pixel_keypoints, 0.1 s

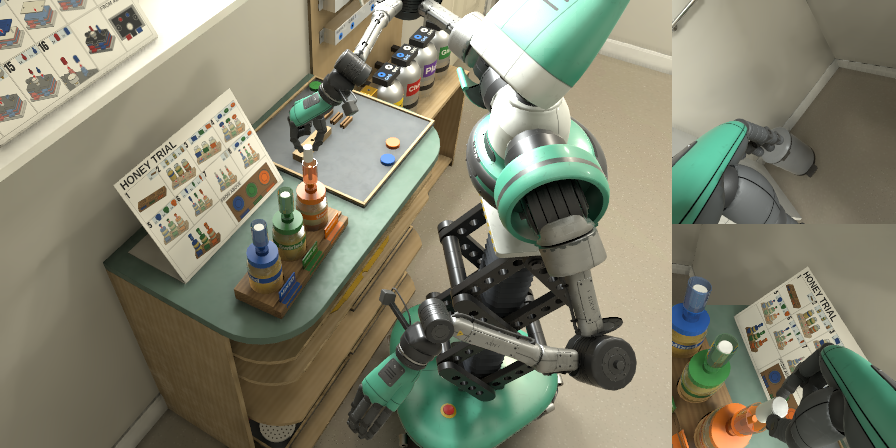R -66 -179 1495, 0 67 74, -99 9 -8, 8, tips 15 30 124, 15 61 126, 7 45 62, -10 42 56, -22 42 51. L 78 332 1196, 1 68 74, 79 -45 41, 96, tips 15 12 123, 21 -106 124, 4 -106 125, -12 -107 122, -28 -104 102. Base. Camera 2083, -1 -67 -74

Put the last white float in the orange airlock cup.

R469323502475384501466386502t501511497i502489497m500499500r500500500l501499500 L543717500 B500500500
